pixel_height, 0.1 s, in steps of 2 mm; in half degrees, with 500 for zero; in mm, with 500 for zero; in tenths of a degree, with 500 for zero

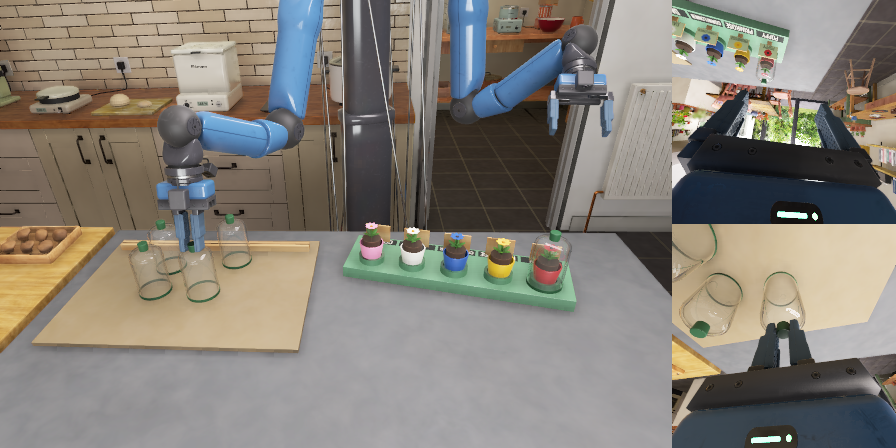R -296 458 740, -2 97 -26, 100 0 -7, 18. L 512 326 947, -18 67 -72, 97 0 -24, 94. Base. Camera 1487, -2 50 87, 100 4 0

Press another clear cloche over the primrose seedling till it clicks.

R206235523500498500490 L579127581 B500500500
